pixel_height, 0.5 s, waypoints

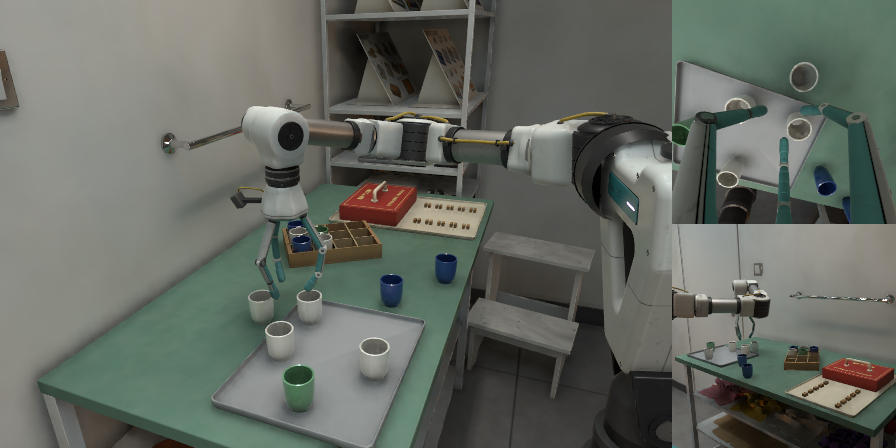R -102 445 806, -2 100 1, 55 0 83, 58, tips 0 -36 199, 30 17 199, -31 18 200. Base. Camera 548, -1 37 93, 100 3 0

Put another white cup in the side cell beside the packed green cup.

R278315089498500498501t500500500i499501500m500500500 B500500500
